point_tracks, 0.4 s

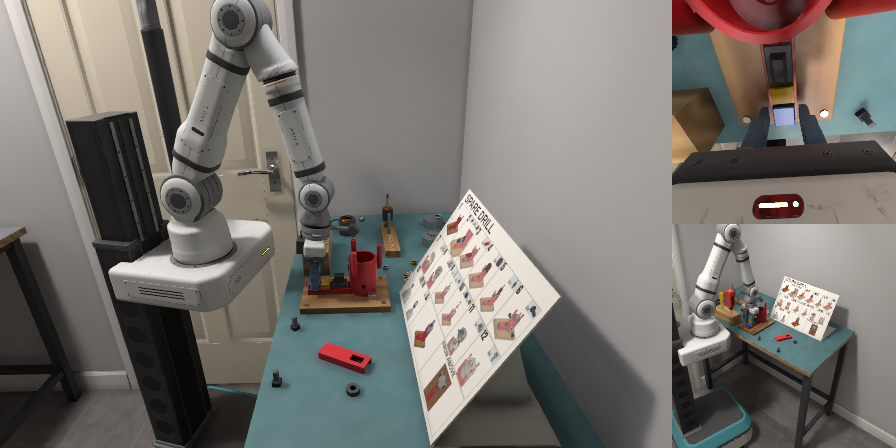R -50 137 993, -4 92 40, -3 39 -92, 36. Camera 564, -5 -92 -39
0: (315.2, 234.8, 0.945)
1: (315.2, 273.8, 1.018)
2: (313.4, 285.8, 0.967)

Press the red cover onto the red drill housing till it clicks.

0: (317.6, 229.7, 0.900)
1: (319.4, 269.2, 0.980)
2: (315.1, 284.7, 0.917)
